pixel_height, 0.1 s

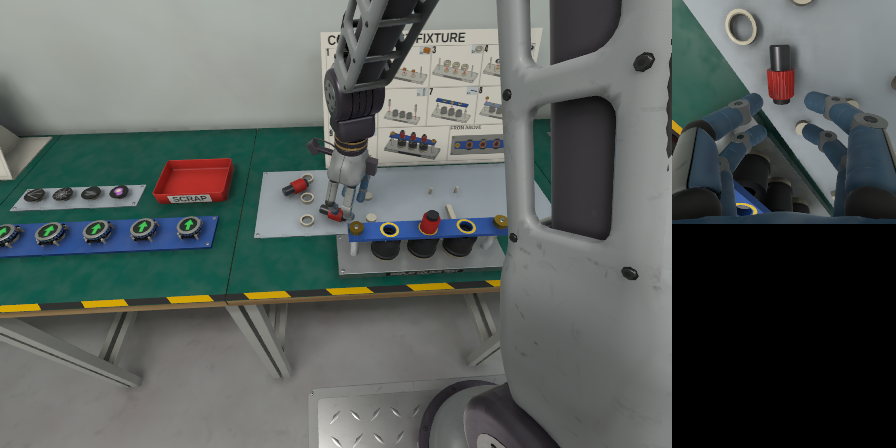R 26 484 453, 0 100 1, 42 0 91, 39, tips 18 -27 147, 18 28 146, -18 27 147, -18 -27 147. Base. Head -4 51. Camera 546, 0 78 63, 100 0 0

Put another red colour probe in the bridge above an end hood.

R347202062500500500499t500500500i500500500m500500500r500500500 B500500500
